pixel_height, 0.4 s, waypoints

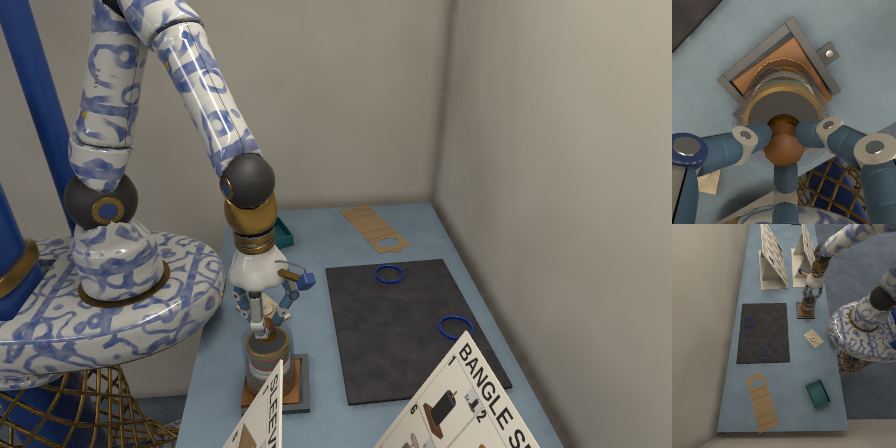R -123 526 596, 1 100 -1, -89 0 -46, 21, tips 0 -18 146, 16 8 146, -15 10 146. Base. Camera 673, -1 50 87, 100 2 0

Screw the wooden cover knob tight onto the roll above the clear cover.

R264321148500529500485t500521488i471488481m525480480 B500500500
